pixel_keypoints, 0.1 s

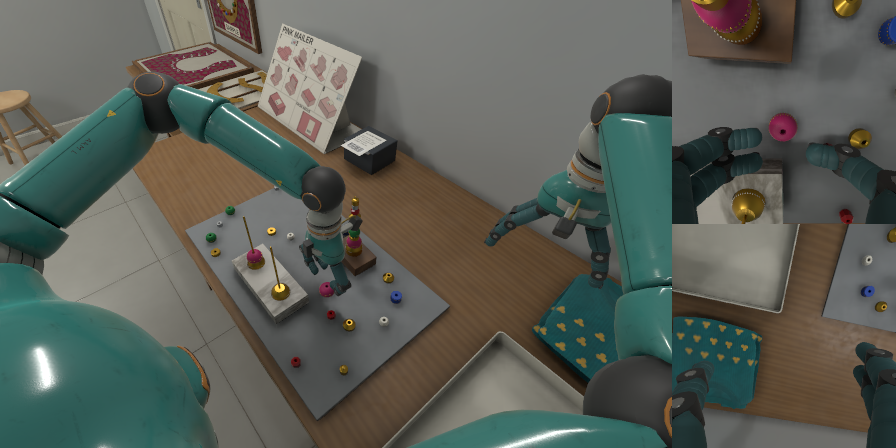R 314 47 536, 1 70 71, -80 -42 42, 126, tips 0 -75 146, 12 74 147, -12 74 147. L -19 111 719, 1 70 71, 57 58 -58, 35, tips 0 27 129, 12 -26 131, -12 -25 131. Base. Camera 642, -2 -71 -71

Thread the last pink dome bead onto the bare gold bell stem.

R743456500 L488522502496593505483569500t500500500i500500500m500500500
